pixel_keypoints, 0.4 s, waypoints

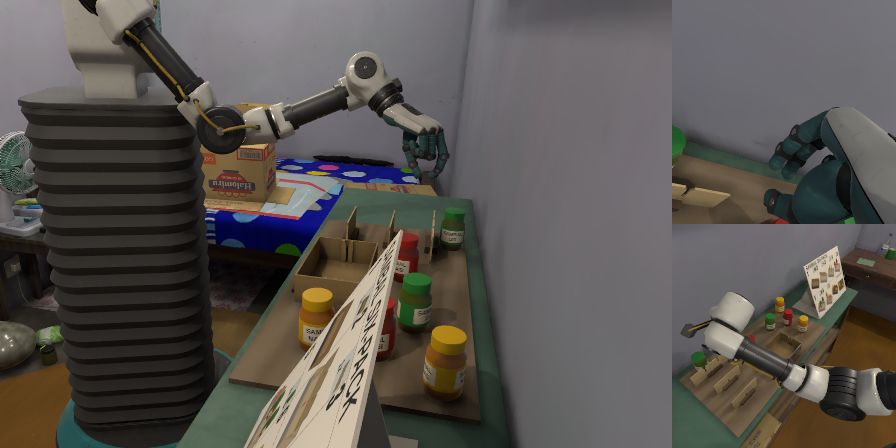R 175 -103 996, 11 97 23, 86 2 -51, 16, tips 15 31 124, 24 62 125, 6 62 125, -10 40 66, -21 38 60. Base. Camera 450, 4 -93 -36

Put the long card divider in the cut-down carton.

R601371561592460529607459541t500500500i500500499m500500500r500500501l500501500 B500500500
